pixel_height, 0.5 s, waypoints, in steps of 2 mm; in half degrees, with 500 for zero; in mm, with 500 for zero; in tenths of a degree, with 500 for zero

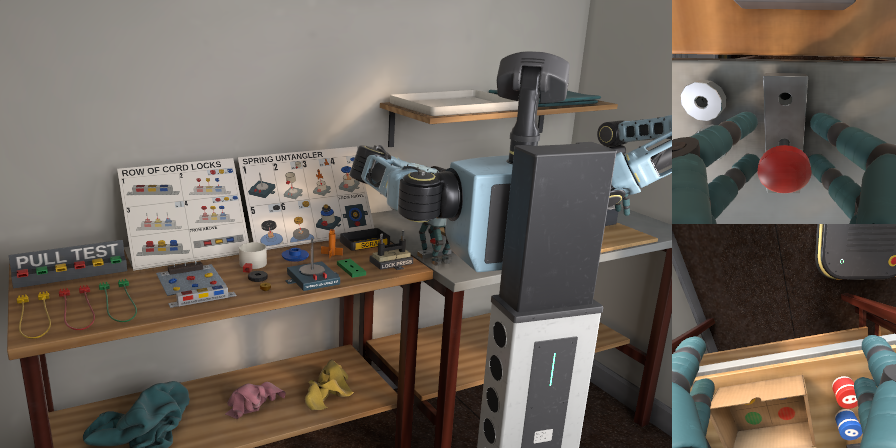R 759 572 1752, 0 100 0, -97 0 -26, 112, tips 19 -66 131, 19 66 131, -19 66 131, -19 -66 131. L 311 735 1862, -1 100 0, -42 0 91, 38, tips 18 27 131, 19 -27 131, -19 -27 131, -19 27 131. Base. Camera 1540, 0 33 94, 100 -1 0

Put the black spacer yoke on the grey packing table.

R602210484500500500500 L426222446500501499499t500499500i500500500m500499501r500500500
